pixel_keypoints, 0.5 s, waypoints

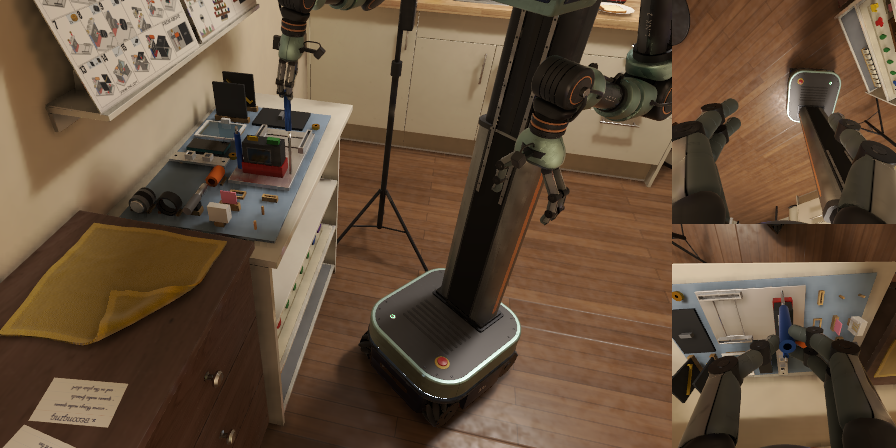R -125 -342 1227, -15 77 62, -19 59 -78, 7, tips 0 -12 145, 12 13 147, -12 11 146. L 360 -47 916, -2 77 63, -61 -51 61, 100, tips 0 60 146, 12 -58 147, -12 -58 147. Base. Camera 789, 2 -77 -63

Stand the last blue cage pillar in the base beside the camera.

R455236505452304502450308507t500511495i500488495m500493497 L703381500658440502713486498t500499500i500500500m500500500 B500500500
